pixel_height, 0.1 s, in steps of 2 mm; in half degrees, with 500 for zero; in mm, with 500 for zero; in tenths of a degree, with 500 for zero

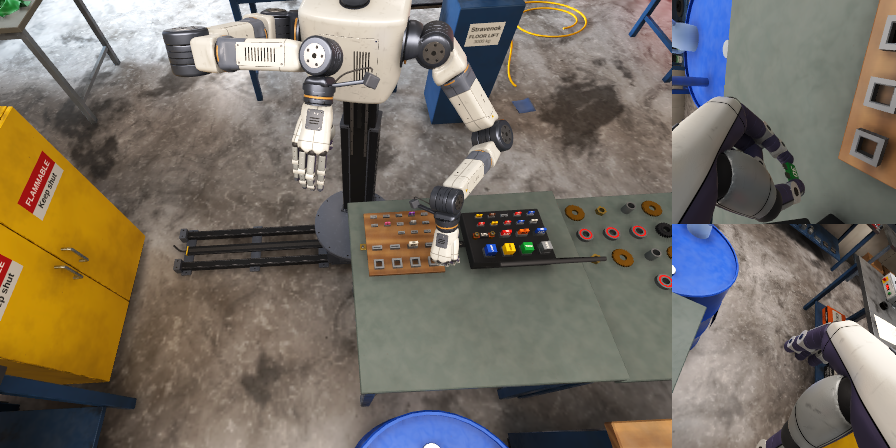R -53 638 525, 0 100 0, -21 0 -98, 96, tips 15 -12 123, 21 106 124, 4 106 125, -13 107 122, -28 104 102. L 301 1029 471, 48 87 3, 43 -27 86, 7, tips 15 -31 124, 15 -61 126, 7 -45 64, -10 -42 57, -22 -41 52. Base. Camera 2019, -3 86 50, 100 4 0

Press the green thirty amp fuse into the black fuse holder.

R323164690500500500500 L435265495491487491493t501493498i501507498m500501501r500501501l500500500 B500500500
